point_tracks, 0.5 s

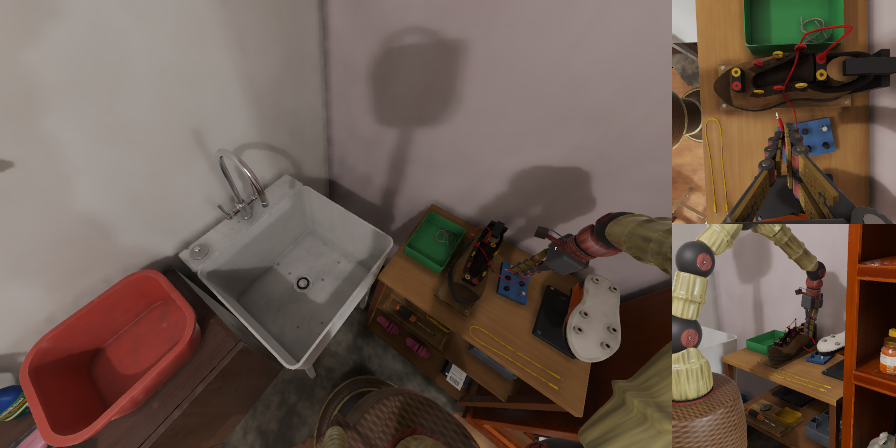R 579 153 754, -12 50 86, 62 -64 46, 2. Base. Head 39 54. Camera 842, 0 -59 -81
0: (554.7, 257.4, 0.651)
1: (519.1, 274.4, 0.749)
2: (521.0, 269.1, 0.759)
base: (0.000, 0.000, 0.000)
head: (0.674, 0.941)

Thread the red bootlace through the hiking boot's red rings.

0: (546.2, 257.1, 0.656)
1: (511.4, 272.3, 0.757)
2: (514.3, 268.4, 0.765)
head: (0.673, 0.941)
